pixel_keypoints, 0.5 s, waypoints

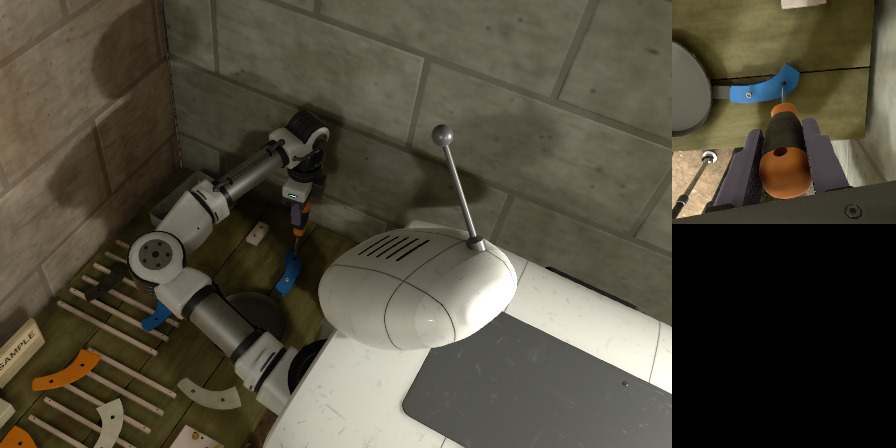R -76 -24 1402, -10 65 75, 31 -70 65, 30. Base. Camera 1237, 9 -65 -76

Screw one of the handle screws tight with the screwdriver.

R466423499454486507471479494 B500500500
